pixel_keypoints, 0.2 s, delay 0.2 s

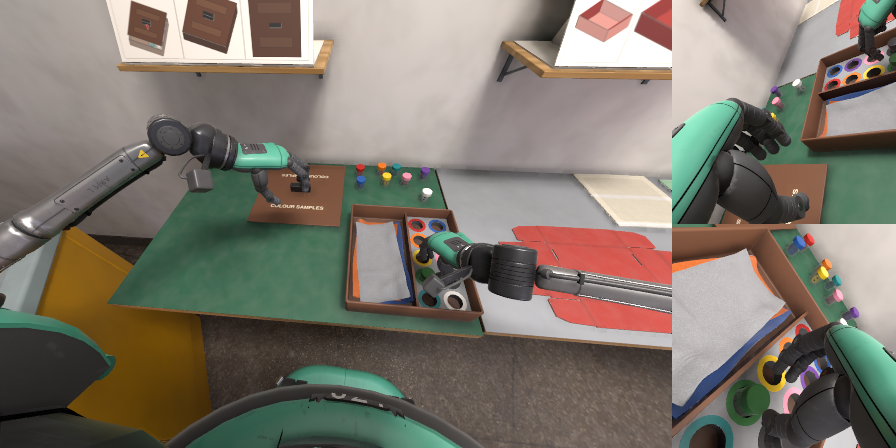R 230 97 531, 13 56 82, -25 -78 57, 36, tips 15 21 124, 24 72 126, 6 72 125, -10 40 66, -21 39 60. L -99 -67 482, 23 53 82, -87 48 -7, 50, tips 15 -14 124, 21 -79 126, 4 -79 125, -13 -79 122, -28 -82 109. Base. Head 8 46. Camera 560, -1 -62 -78

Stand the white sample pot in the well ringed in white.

R612481517606542508592511516t500499500i500501500m500501500r500500500l500500500 L426385500438464499469440500t500500500i500500500m500500500r500500500l500500500 B500500500 E500500
